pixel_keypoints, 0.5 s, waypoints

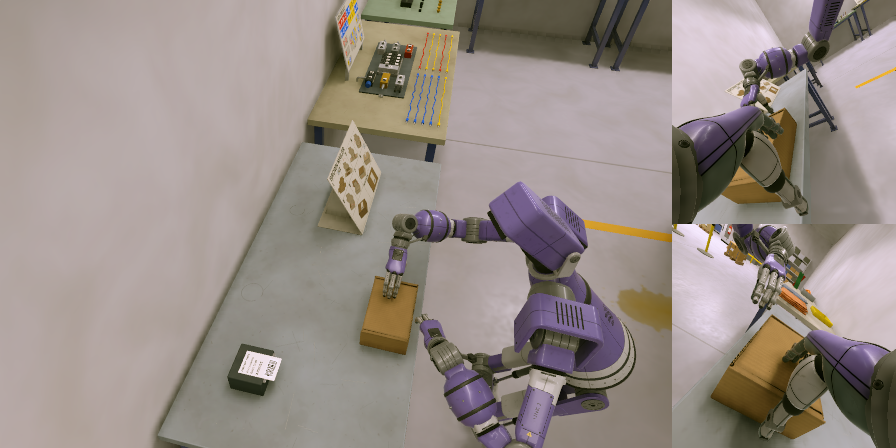R 209 216 1690, -9 84 53, -27 50 -83, 96, tips 16 -12 123, 21 96 127, 4 106 126, -13 107 121. L 294 364 1519, -5 47 88, 10 88 -47, 96, tips 15 11 123, 21 -105 124, 4 -105 125, -14 -107 121. Base. Camera 2202, 2 -71 -71

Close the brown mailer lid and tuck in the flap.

R564552502562579502557608503t500500500i501498500m500500500 L587681442583729438574673446i500501500m500500500r501501500 B501500500
